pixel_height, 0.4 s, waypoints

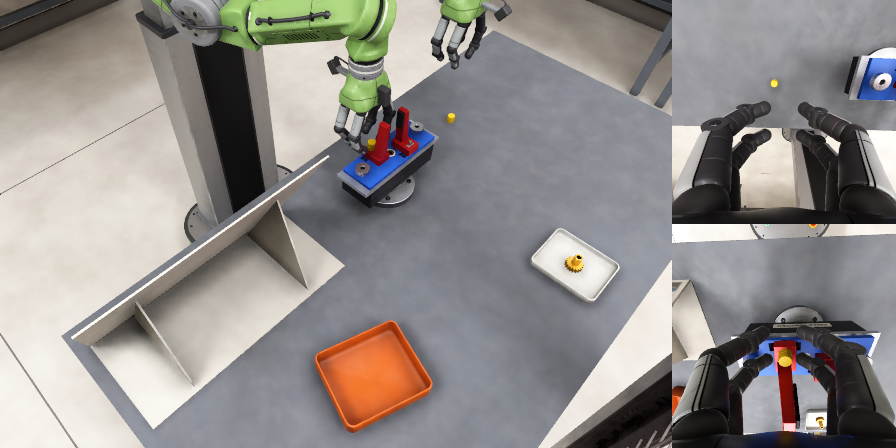R 59 695 736, 4 100 -4, 71 0 71, 29, tips 18 -23 146, 18 22 147, -18 22 147, -18 -22 147. L 248 638 925, 0 100 0, -70 0 -71, 29, tips 18 23 147, 18 -23 147, -18 -23 146, -18 23 147. Base. Camera 828, 0 80 60, 100 -1 0

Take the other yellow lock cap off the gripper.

R364137133500500500491t500504500i500494500m500494500r500506500 L454053190t500500500i500499500m500500500r500500500 B500500500
